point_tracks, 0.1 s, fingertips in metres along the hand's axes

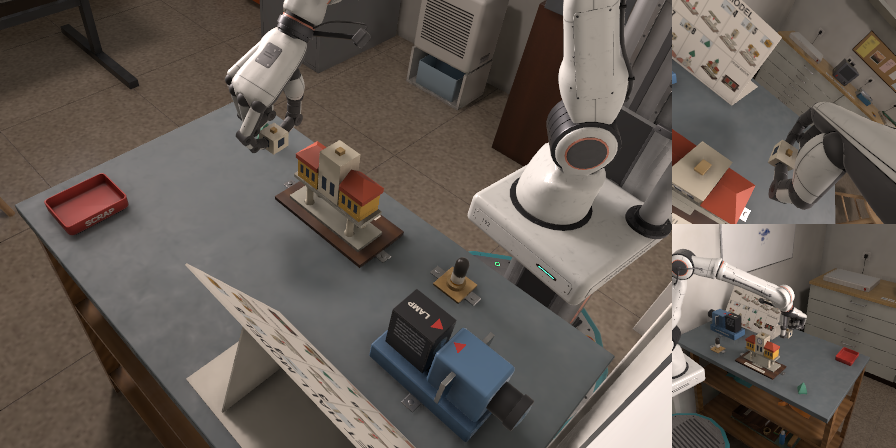R -118 -151 1036, -6 67 74, -67 52 -53, 19, tips 24 38 155, 24 92 157, 9 64 89, -14 61 79, -31 59 73. Camera 849, 6 -68 -73
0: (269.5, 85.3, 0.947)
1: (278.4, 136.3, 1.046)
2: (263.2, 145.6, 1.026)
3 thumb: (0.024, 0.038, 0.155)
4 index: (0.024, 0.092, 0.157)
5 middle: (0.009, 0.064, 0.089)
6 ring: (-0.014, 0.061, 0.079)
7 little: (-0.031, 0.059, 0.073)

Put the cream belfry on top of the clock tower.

0: (297.2, 78.0, 0.933)
1: (301.5, 132.6, 1.027)
2: (292.3, 138.1, 1.015)
3 thumb: (0.025, 0.046, 0.152)
4 index: (0.025, 0.085, 0.154)
